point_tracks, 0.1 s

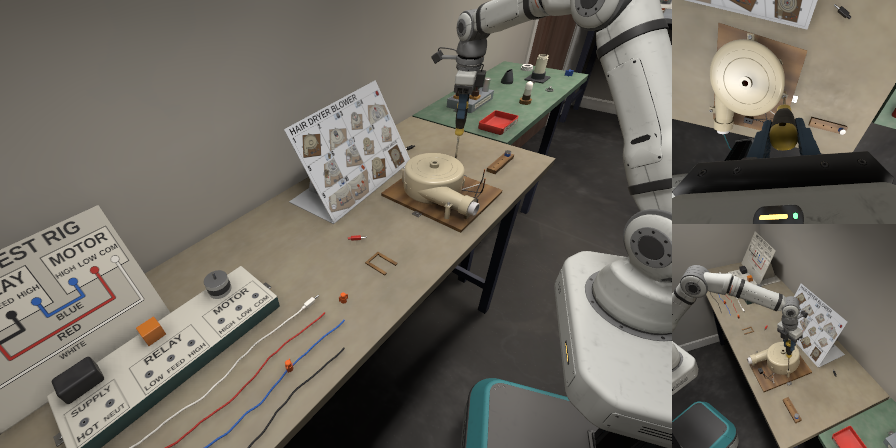R 362 -323 1064, 8 77 64, 41 -61 68, 31. Base. Camera 701, -8 -76 -64
0: (467.5, 67.3, 0.987)
1: (459.8, 114.2, 1.046)
2: (462.9, 107.0, 1.081)
base: (0.000, 0.000, 0.000)

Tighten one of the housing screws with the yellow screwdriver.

0: (467.8, 67.4, 0.987)
1: (460.2, 113.6, 1.049)
2: (462.6, 107.8, 1.078)
